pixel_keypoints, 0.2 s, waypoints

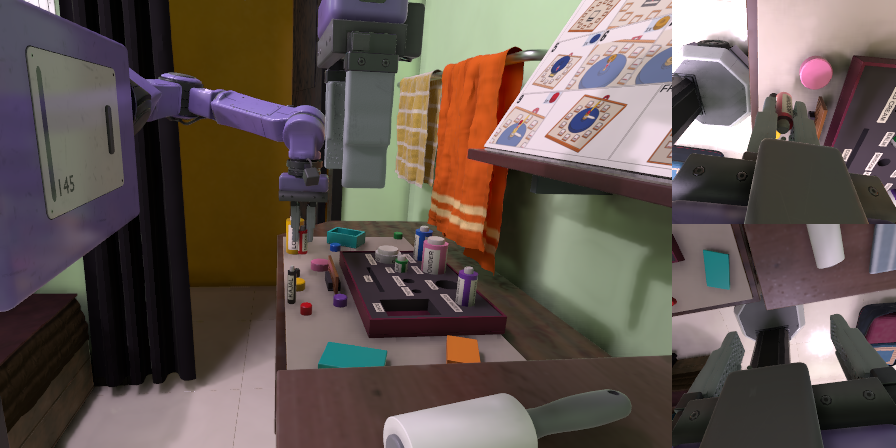R 12 -49 335, -4 97 25, 14 25 -96, 94. L -68 22 869, -4 97 24, 100 3 4, 18. Base. Camera 333, 4 -97 -25

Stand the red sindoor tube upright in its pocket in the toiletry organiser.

R522157498504396499529421498 L493412466499503467482503468 B500500500
